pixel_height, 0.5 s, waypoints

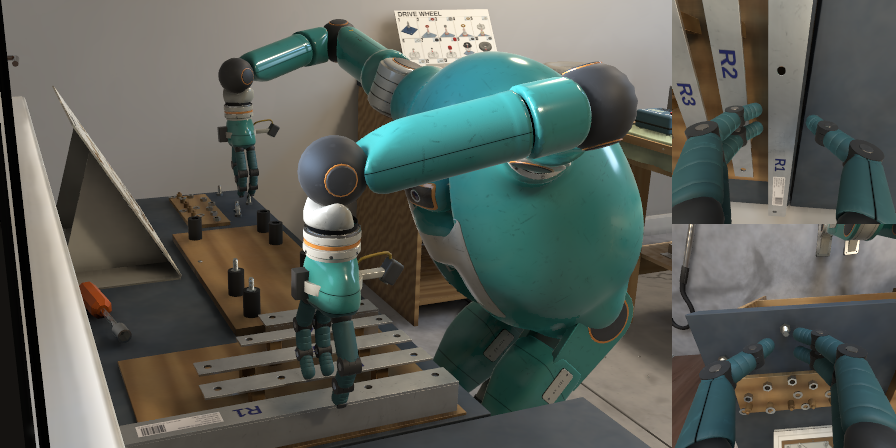R -191 470 1744, 5 100 -3, 36 -5 -93, 20, tips 0 -19 145, 12 18 147, -12 18 147. L -4 440 838, -2 100 3, 37 3 -93, 48, tips 0 33 145, 12 -32 147, -12 -32 146. Base. Camera 504, 0 30 95, 100 -1 0

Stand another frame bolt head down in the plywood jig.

R245190027500500500496t500504500i500496500m500496500 L327377063500500500499t500500500i500500500m500500500 B500500500
